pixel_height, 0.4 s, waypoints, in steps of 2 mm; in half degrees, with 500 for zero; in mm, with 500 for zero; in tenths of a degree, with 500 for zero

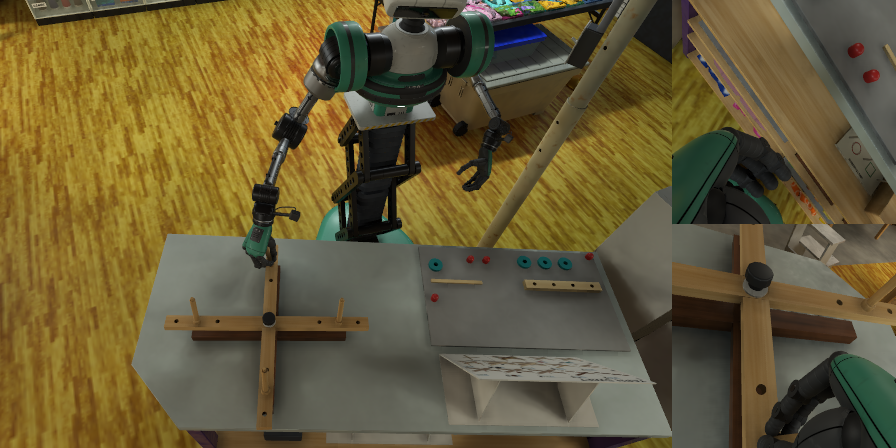R -112 1136 683, 23 97 2, -46 12 -88, 1, tips 21 34 125, 22 48 123, 6 51 121, -10 43 56, -22 42 51. L 549 1131 1050, -83 41 -37, -55 -70 45, 52, tips 15 -13 124, 21 -80 125, 4 -81 125, -12 -80 121, -27 -83 110. Base. Camera 2077, 6 80 59, 100 -8 0

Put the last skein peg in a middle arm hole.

R268262469500500500499t496515495i501500500m500500501r500500500l500500500 L463180473500500500500t500501500i500500500m500499500r500500500l500501500 B500500500
